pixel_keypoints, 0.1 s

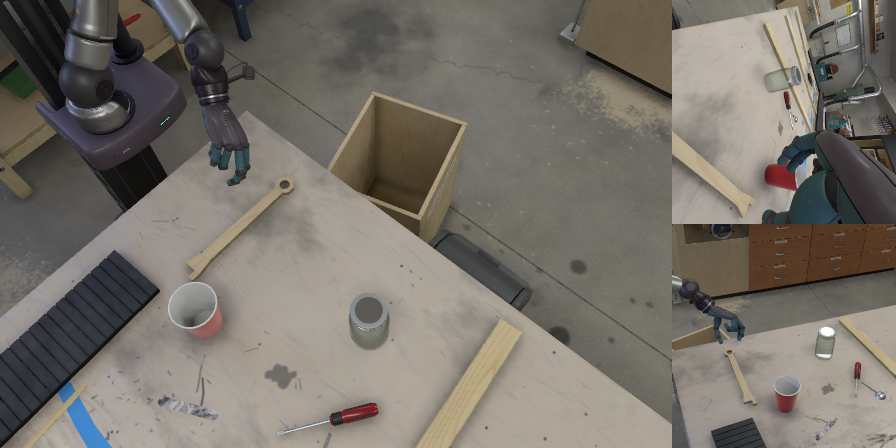R -230 -112 1194, -31 77 56, 69 59 -42, 53, tips 15 13 124, 24 81 125, 6 80 125, -10 40 66, -21 39 59. Camera 2033, -6 -48 -88

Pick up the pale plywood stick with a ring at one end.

R401345520372405510396436511t500500500i500500500m500500500r500500500l500500500
